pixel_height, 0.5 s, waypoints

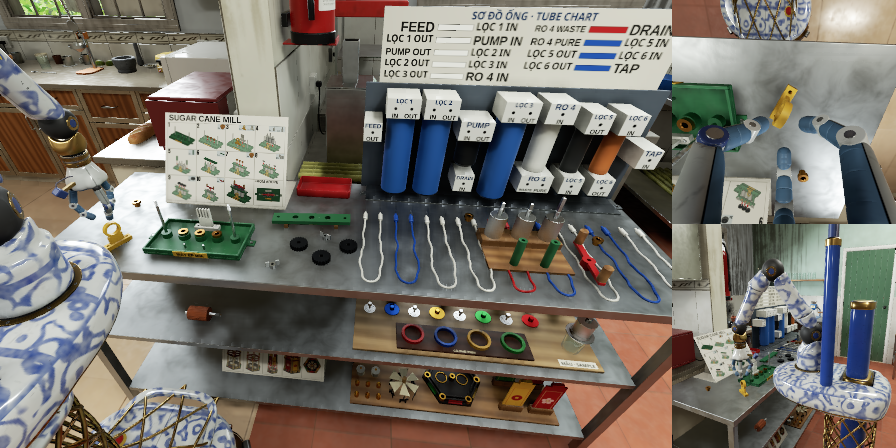R -642 538 781, 1 100 0, -83 1 56, 40, tips 0 -28 147, 24 14 147, -24 14 146. Base. Camera 649, 0 59 80, 100 0 0

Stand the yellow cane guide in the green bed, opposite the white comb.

R114235028501498501501i500500500m500500500 B500500500
